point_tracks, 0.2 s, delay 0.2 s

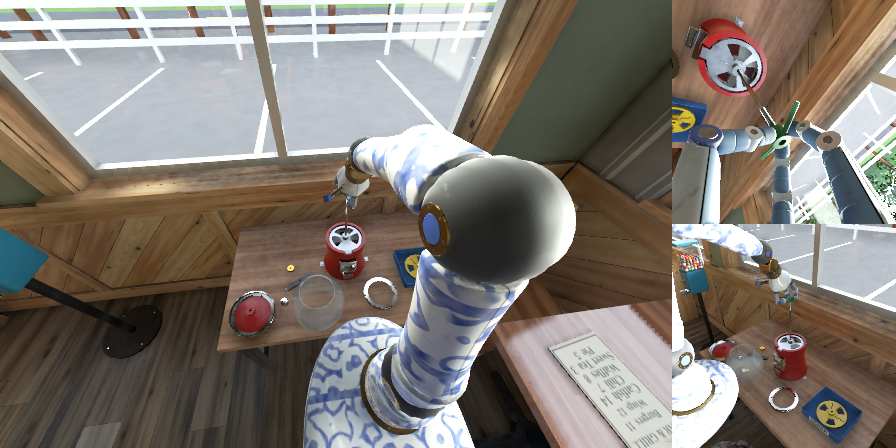R 35 -105 711, -11 15 98, -16 -98 13, 14, tips 0 -18 134, 11 4 148, -14 5 150. Base. Head -7 49. Camera 882, 0 -66 -75
0: (353.3, 176.6, 0.593)
1: (347.0, 194.9, 0.709)
2: (345.3, 184.7, 0.713)
3: (0.000, -0.018, 0.134)
4: (0.011, 0.004, 0.148)
5: (-0.014, 0.005, 0.150)
base: (0.000, 0.000, 0.000)
head: (-0.121, 0.849)

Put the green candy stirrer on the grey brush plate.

0: (353.1, 179.4, 0.600)
1: (346.5, 195.1, 0.716)
2: (345.5, 189.0, 0.719)
3: (0.000, -0.015, 0.133)
4: (-0.002, -0.003, 0.141)
5: (0.001, -0.004, 0.142)
